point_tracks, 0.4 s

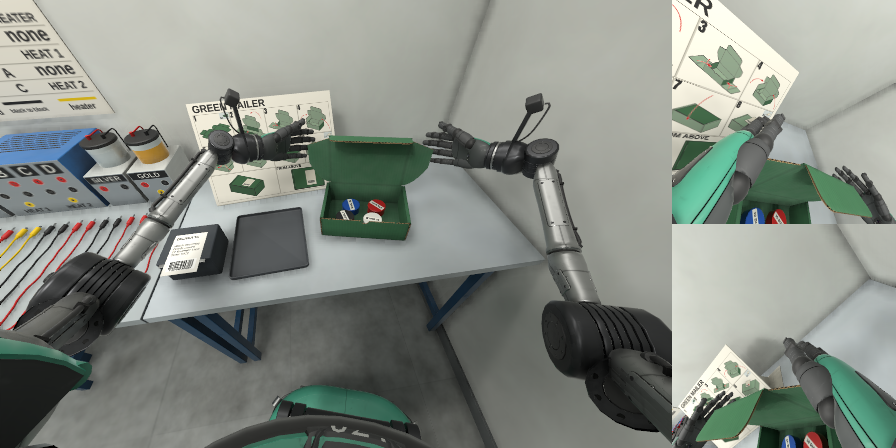R 226 -191 563, -98 3 19, 14 -53 84, 30, tips 55 104 74, 27 144 97, 4 153 102, -18 145 98, -40 123 85. L -55 -207 582, 99 14 4, -4 53 -85, 29, tips 55 -104 75, 27 -143 96, 4 -153 102, -18 -145 98, -40 -123 85. Base. Head 8 42. Camera 509, -2 -67 -75
0: (477.7, 142.4, 0.540)
1: (427.1, 149.4, 0.542)
2: (423.3, 144.6, 0.583)
3: (0.055, 0.104, 0.074)
4: (0.027, 0.144, 0.097)
5: (0.004, 0.153, 0.102)
6: (-0.018, 0.145, 0.098)
7: (-0.040, 0.123, 0.085)
10: (267.6, 136.1, 0.577)
11: (312.7, 145.7, 0.562)
12: (315.0, 141.4, 0.603)
13: (0.055, -0.104, 0.075)
14: (0.027, -0.143, 0.096)
15: (0.004, -0.153, 0.102)
16: (-0.018, -0.145, 0.098)
17: (-0.040, -0.123, 0.085)
base: (0.000, 0.000, 0.000)
head: (0.140, 0.734)

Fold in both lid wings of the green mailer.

0: (464.6, 143.4, 0.537)
1: (413.5, 149.5, 0.540)
2: (411.0, 144.5, 0.581)
3: (0.056, 0.104, 0.074)
6: (-0.018, 0.144, 0.098)
7: (-0.041, 0.125, 0.084)
10: (280.6, 137.9, 0.569)
11: (327.0, 146.6, 0.555)
12: (327.9, 142.0, 0.597)
13: (0.056, -0.103, 0.075)
